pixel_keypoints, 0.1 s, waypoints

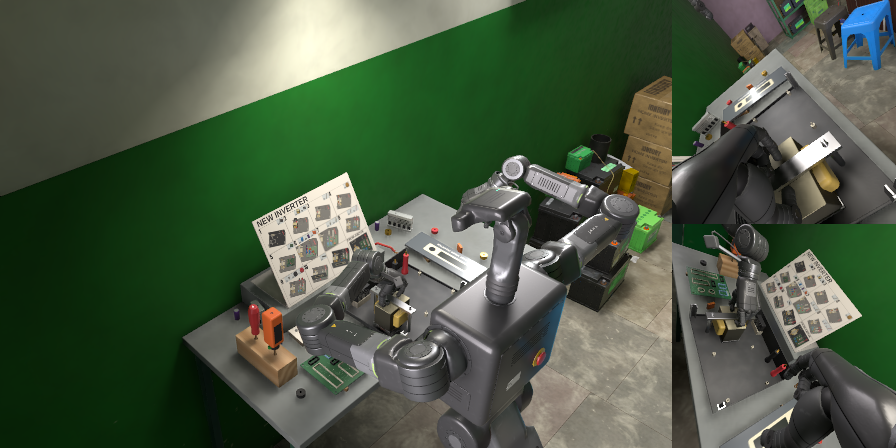R 418 0 1919, 1 82 58, -100 -5 8, 47, tips 15 4 124, 15 89 125, 6 44 75, -10 40 66, -22 39 59. L 172 235 1899, 0 84 54, -71 39 -59, 21, tips 17 -22 107, 16 -73 109, 6 -43 74, -10 -40 66, -22 -40 59. Base. Camera 1375, -1 -82 -57

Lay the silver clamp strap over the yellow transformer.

R640451508644500508626499507t499510500i500491500m500500500r500501500l500500500 L557562496549614494560603497t500500500i499500501m500499500r500500500l500500500 B500500500
